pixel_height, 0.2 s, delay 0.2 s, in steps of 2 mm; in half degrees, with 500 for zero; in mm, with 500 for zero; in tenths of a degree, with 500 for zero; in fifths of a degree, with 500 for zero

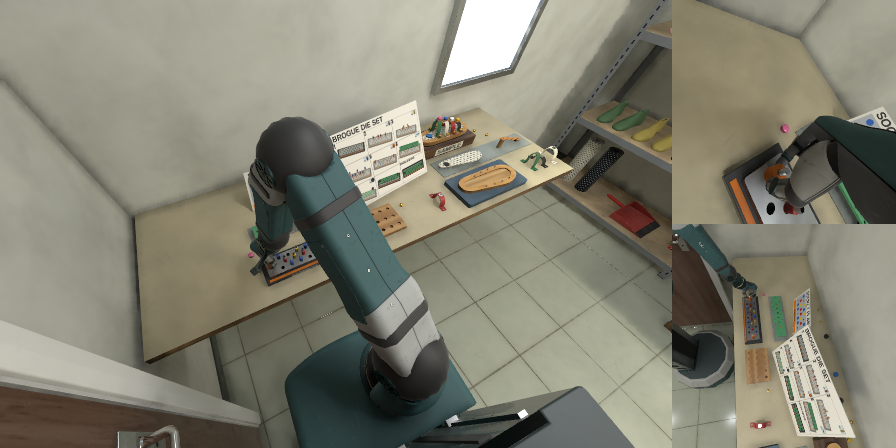R -212 773 447, 16 99 -6, -73 16 66, 8, tips 15 30 124, 16 61 125, 7 45 63. Base. Head -23 52. Camera 1621, 0 79 62, 100 0 0

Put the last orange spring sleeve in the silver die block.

R269262424500500500502t500498500i500502500m500500500 B500500500 E501500
